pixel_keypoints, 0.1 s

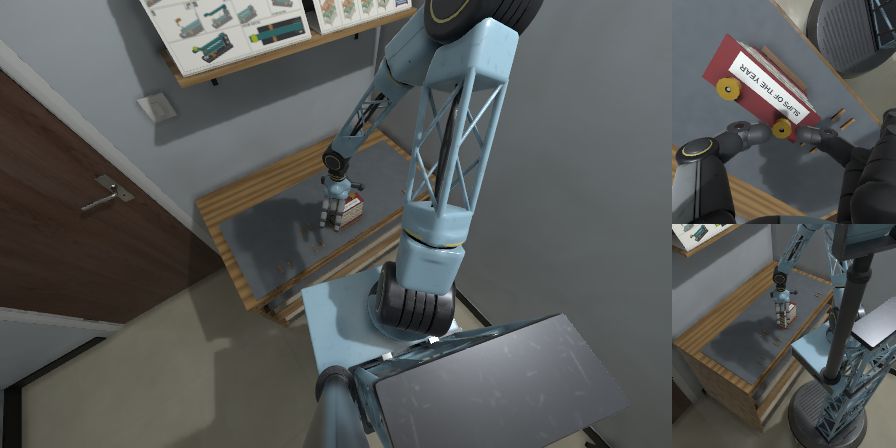R 7 -83 960, 0 51 86, -27 83 -49, 30, tips 0 -28 158, 30 125 157, 0 26 160, -30 125 157. Base. Camera 1736, 0 -50 -86

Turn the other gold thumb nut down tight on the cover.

R501442500500463501502476500t500499500i500500500m500500500r500500500 B500500500
